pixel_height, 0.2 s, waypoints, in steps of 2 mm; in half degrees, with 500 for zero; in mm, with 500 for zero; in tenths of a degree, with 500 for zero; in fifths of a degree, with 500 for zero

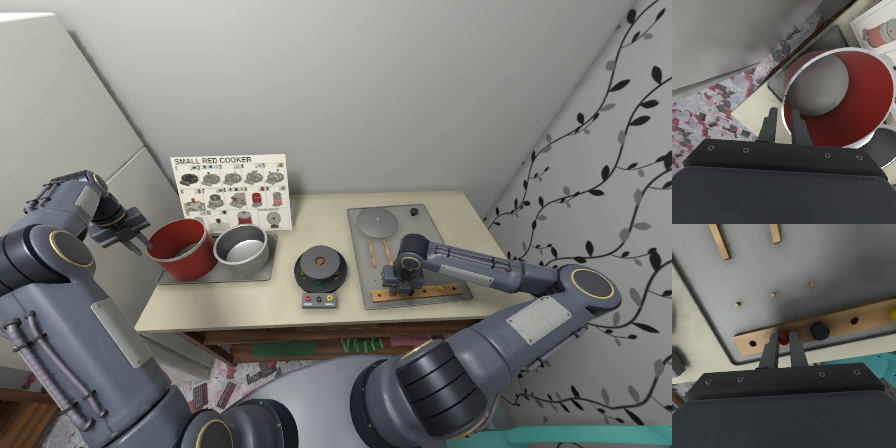R 191 675 325, 0 100 0, 100 0 -7, 14. L -574 541 398, 0 100 -1, 67 0 74, 18. Base. Head -14 47. Camera 1506, 0 74 68, 100 0 0

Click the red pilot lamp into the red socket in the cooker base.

R395290420500498500486 L142247483500501500500 B500500500
